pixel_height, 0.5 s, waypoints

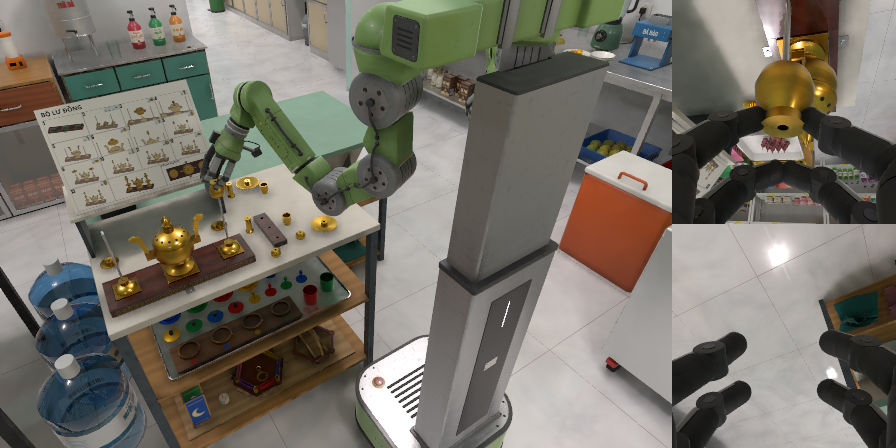R 488 668 1460, -3 97 24, -99 0 -13, 45, tips 18 -31 147, 18 31 147, -18 30 147, -18 -31 147. L -352 623 1015, -55 82 -16, 32 3 -95, 18, tips 19 16 146, 18 -18 147, -18 -6 141, -18 5 141. Base. Camera 901, -2 61 79, 100 3 0

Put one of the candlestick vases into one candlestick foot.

R480117233500500500501t500500500i500500500m500500500r500500500 L216211173500500500485t500480491i500531485m500513492r500487493 B500500500
